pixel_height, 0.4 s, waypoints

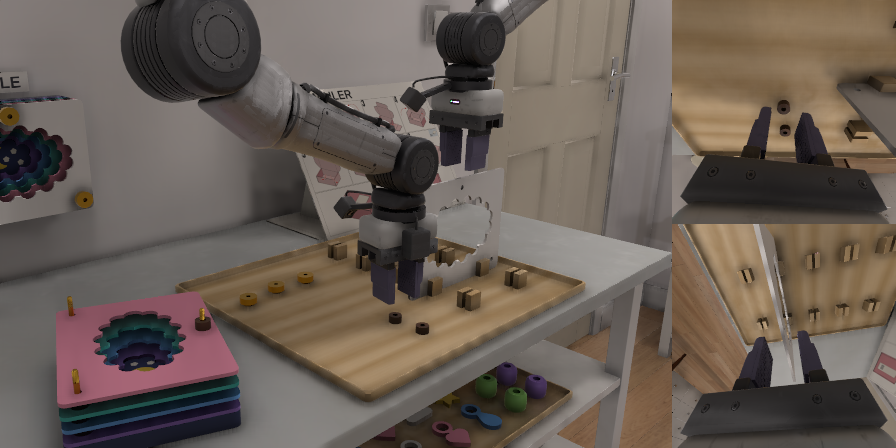R 190 198 974, 0 100 0, -67 0 74, 34. L 82 348 833, 0 100 0, 84 0 54, 32. Base. Camera 400, 0 29 96, 100 0 0

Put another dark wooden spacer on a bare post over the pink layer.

R462158202 L394300034500500500500 B500500500
